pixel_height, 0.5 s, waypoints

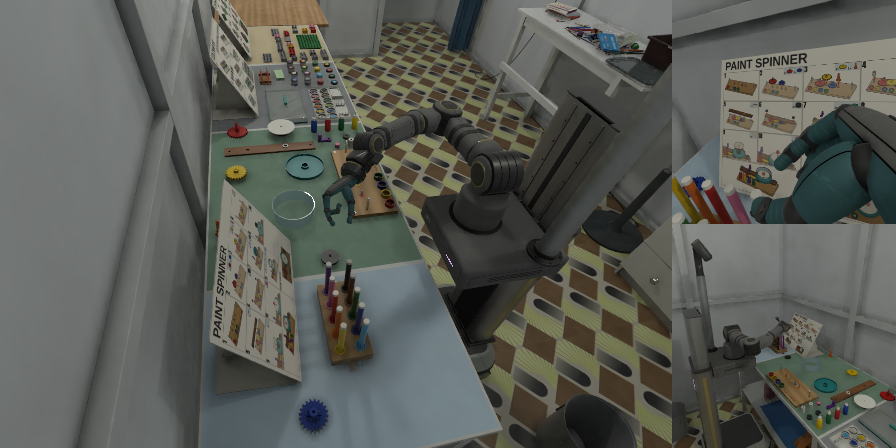R 42 626 577, 18 53 -83, -97 -2 -23, 16, tips 12 20 104, 13 60 106, 6 37 62. Base. Camera 858, 4 74 67, 100 -5 0

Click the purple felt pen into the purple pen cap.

R341215238500500500501t500500500i500500500m500500500 B500500500
